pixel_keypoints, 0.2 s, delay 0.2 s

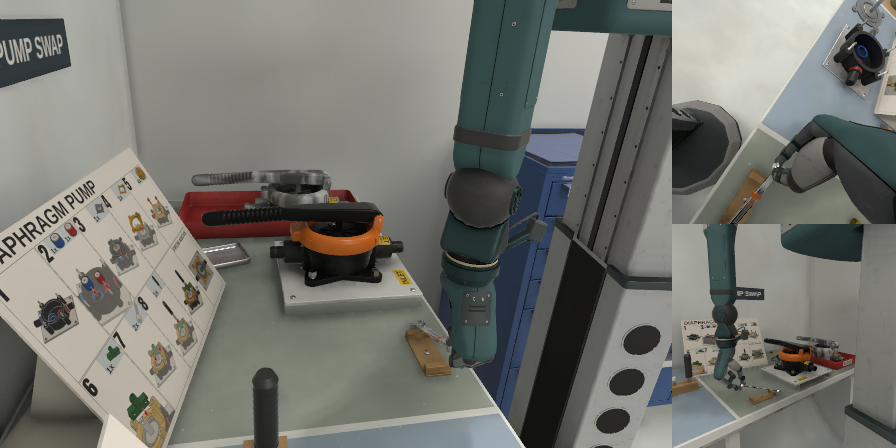R 164 168 646, -5 50 87, 0 87 -50, 0, tips 10 38 123, 17 55 125, 7 45 63. Base. Camera 478, 4 -92 -39

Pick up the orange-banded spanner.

R645692522615707523618746512t505486501i498513500m500499507 B500500500
